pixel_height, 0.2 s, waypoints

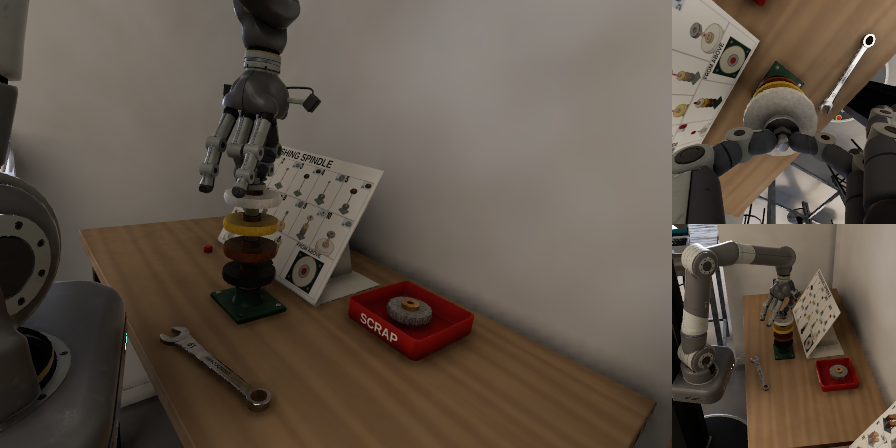R -130 131 668, -2 100 -7, -27 -7 -96, 12, tips 0 -20 158, 30 104 173, 0 15 159, -30 94 176. Camera 374, 3 28 96, 99 -11 0

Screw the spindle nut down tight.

R253179242500488500499t500499500i500501500m500501500r500500500
